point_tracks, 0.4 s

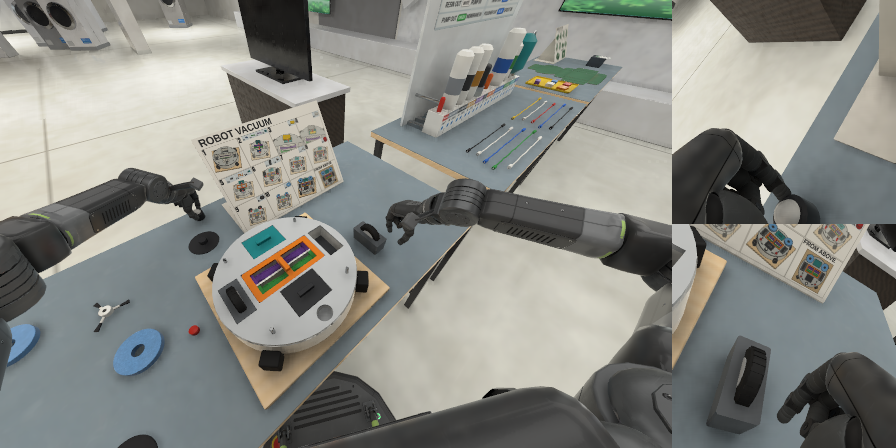R 165 29 621, -7 69 72, -45 -67 59, 19, tips 15 23 124, 15 70 126, 7 44 74, -10 40 66, -22 39 60. L -460 -40 741, -1 66 75, 21 73 -65, 16, tips 15 -25 124, 15 -67 125, 6 -44 66, -9 -40 58, -21 -40 53. Base. Head -11 46. Camera 1379, 1 -67 -75
0: (407.6, 200.5, 0.534)
1: (398.8, 238.3, 0.609)
2: (390.3, 228.6, 0.632)
3: (0.015, 0.023, 0.124)
4: (0.015, 0.070, 0.126)
5: (0.007, 0.044, 0.074)
6: (-0.010, 0.040, 0.066)
7: (-0.022, 0.039, 0.060)
10: (177.3, 182.0, 0.651)
11: (194.9, 214.9, 0.730)
12: (196.9, 207.3, 0.753)
13: (0.015, -0.025, 0.124)
14: (0.015, -0.067, 0.125)
15: (0.006, -0.044, 0.066)
16: (-0.009, -0.040, 0.058)
17: (-0.021, -0.040, 0.053)
base: (0.000, 0.000, 0.000)
head: (-0.201, 0.800)

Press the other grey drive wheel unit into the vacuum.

0: (406.6, 197.2, 0.529)
1: (398.7, 235.7, 0.604)
2: (388.9, 226.4, 0.626)
4: (0.015, 0.070, 0.125)
6: (-0.010, 0.040, 0.067)
7: (-0.021, 0.039, 0.059)
10: (174.1, 177.2, 0.633)
11: (192.8, 209.9, 0.715)
12: (194.3, 205.4, 0.729)
13: (0.017, -0.048, 0.117)
14: (0.018, -0.045, 0.117)
15: (0.006, -0.044, 0.064)
16: (-0.010, -0.042, 0.057)
17: (-0.021, -0.041, 0.052)
